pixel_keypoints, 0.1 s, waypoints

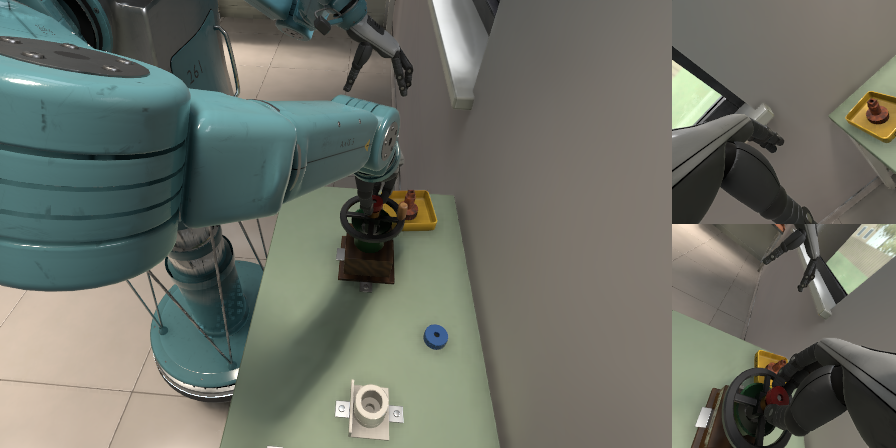R 61 -36 615, -2 68 74, 51 -63 59, 19, tips 16 31 124, 24 64 125, 7 65 125. L 83 -284 804, -2 67 74, -100 -7 3, 96, tips 15 12 123, 21 -106 124, 4 -106 125. Base. Camera 1387, 2 -67 -74

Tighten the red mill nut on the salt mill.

R546372501531470512543461491t501516495i499494499m500493497 L545206499 B500500500
